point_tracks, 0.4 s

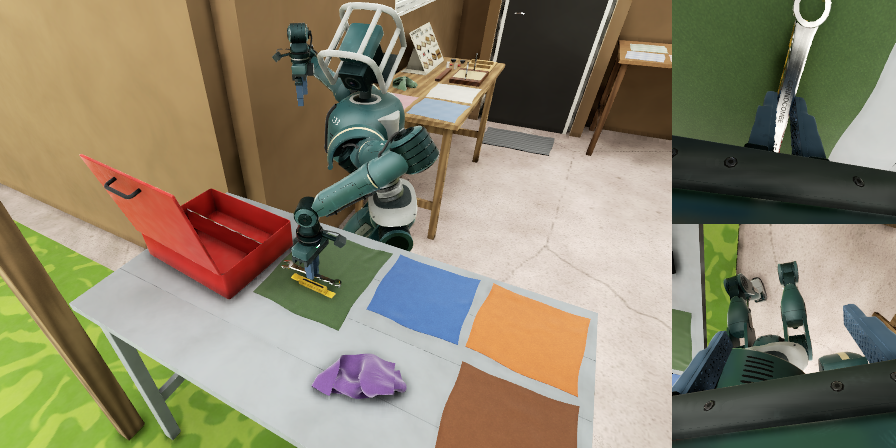R -119 -459 1409, 2 80 60, 5 -60 80, 110. L -66 135 1103, 2 79 61, -50 54 -68, 15. Base. Camera 833, -2 -80 -60
0: (299.2, 60.7, 1.337)
1: (299.6, 102.0, 1.358)
2: (303.9, 89.6, 1.461)
10: (309.2, 238.2, 1.030)
11: (308.3, 274.8, 1.091)
12: (315.0, 267.2, 1.115)
base: (0.000, 0.000, 0.000)

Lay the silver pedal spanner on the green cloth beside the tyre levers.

0: (299.3, 60.7, 1.337)
1: (299.6, 102.0, 1.358)
2: (304.0, 89.6, 1.461)
10: (317.2, 243.4, 1.079)
11: (317.2, 276.5, 1.145)
12: (321.0, 272.3, 1.159)
